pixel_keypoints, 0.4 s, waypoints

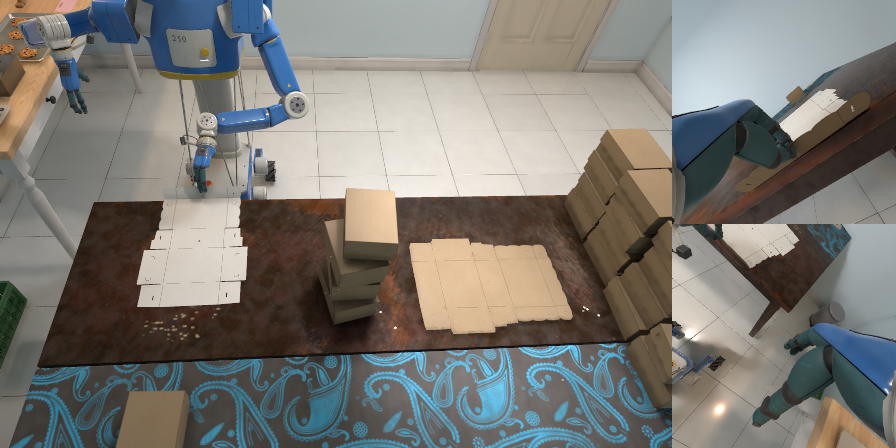R -834 -429 1517, -7 28 96, 4 96 -28, 96, tips 15 -12 123, 21 106 124, 4 106 125. L -447 -119 1529, -2 95 30, -14 -30 94, 0, tips 16 -40 124, 20 -50 125, 5 -51 125. Base. Camera 1179, 5 -62 -78

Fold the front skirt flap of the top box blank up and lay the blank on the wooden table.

R232274500t500500500i500500500 L361403468366449490365454492t503481492i499511496m500505497 B500500500
